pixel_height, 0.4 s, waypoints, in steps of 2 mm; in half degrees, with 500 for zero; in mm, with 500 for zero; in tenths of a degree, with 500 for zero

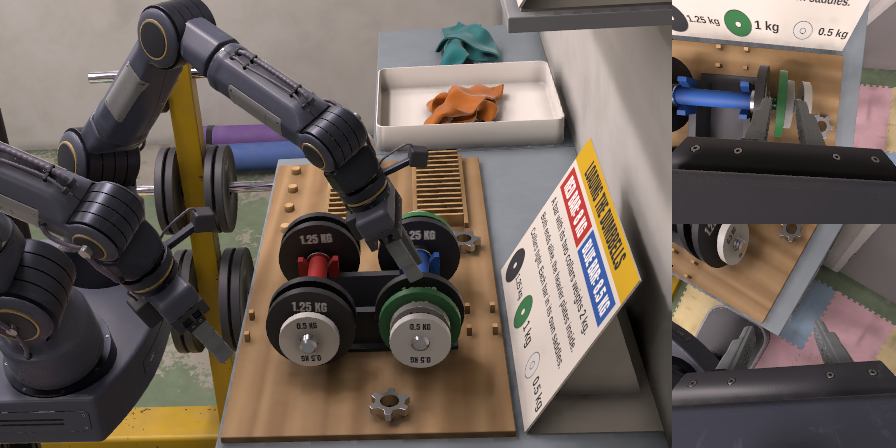R -217 782 1126, 37 90 24, 52 1 -85, 69. L 49 819 1325, 44 90 -3, -6 0 -100, 28. Base. Camera 1853, -4 49 87, 100 7 0

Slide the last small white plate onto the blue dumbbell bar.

R207335536500500500500 L392222510500500500501 B500500500
